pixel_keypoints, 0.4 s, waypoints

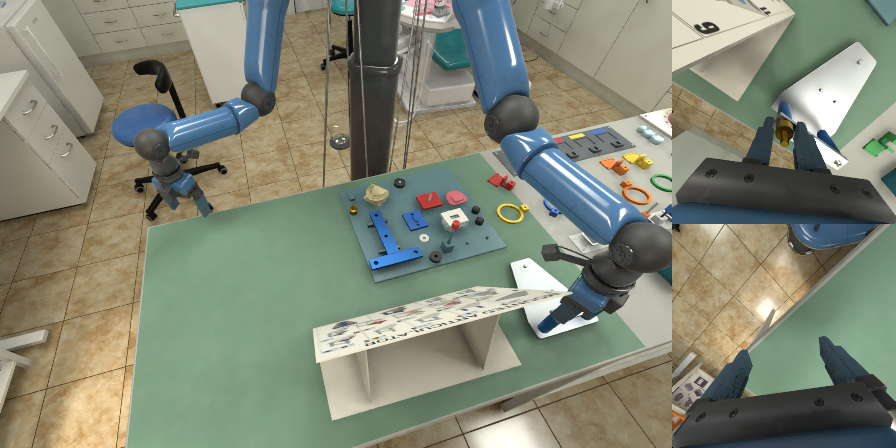R -420 -47 944, 4 62 79, 96 20 -21, 94. L 461 172 662, 4 62 79, 75 -54 38, 30. Base. Camera 761, -4 -62 -79

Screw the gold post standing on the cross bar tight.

R336429500 L761583499728614500725638499 B500500500
